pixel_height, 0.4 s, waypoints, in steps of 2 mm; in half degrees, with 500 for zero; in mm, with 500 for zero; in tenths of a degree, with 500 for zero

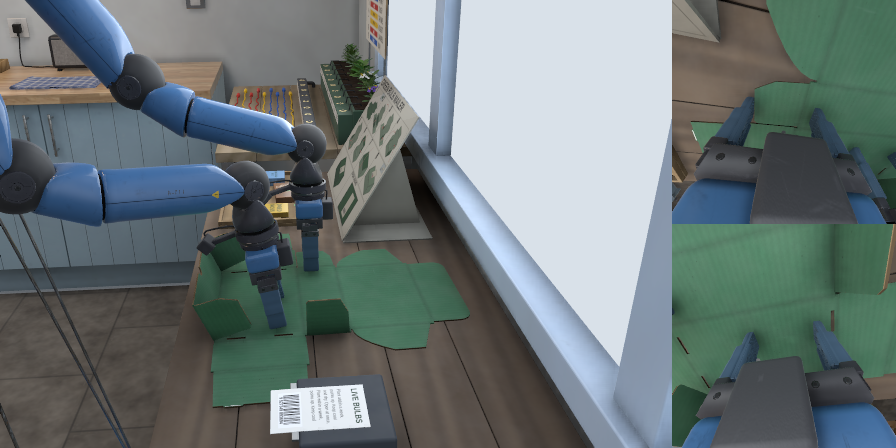R -106 570 934, 17 99 2, 12 0 -99, 80. L -55 572 1128, 1 100 -5, 8 -5 -100, 81. Base. Camera 1447, 0 41 91, 100 1 0

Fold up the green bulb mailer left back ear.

R275311432500500500500 L309254438500501487499 B500500500
